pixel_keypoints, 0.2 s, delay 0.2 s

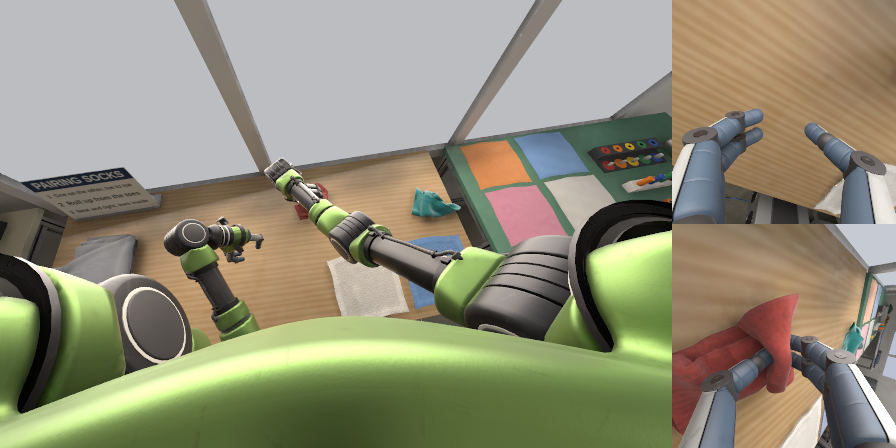R -75 -113 926, 68 7 73, 66 -50 -56, 7, tips 0 -16 145, 12 9 147, -12 9 148. L -291 90 748, 0 41 91, 84 -49 22, 45, tips 0 32 145, 12 -31 146, -12 -31 146. Base. Head -5 66. Camera 1653, 0 -41 -91

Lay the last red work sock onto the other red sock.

R456455502478462500480459508t500510496i500492496m500491496 L398520500422530501402547499t500500500i500500500m500500500 B500500500 E500500
